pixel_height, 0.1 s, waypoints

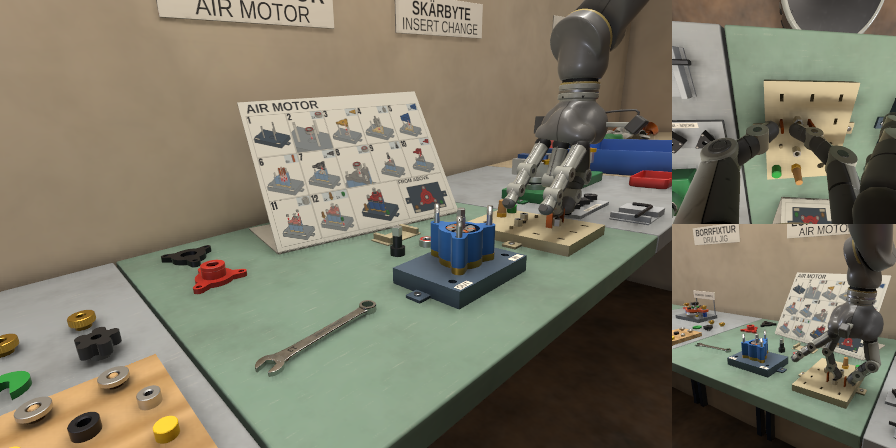R 391 198 703, -8 100 -5, -79 -10 -60, 13, tips 0 -19 176, 30 125 157, 0 17 178, -30 124 157. Base. Camera 250, -2 28 96, 100 7 0

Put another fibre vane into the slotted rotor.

R561202053500500500489t500505500i500500500m500493500r500500500 B500500500
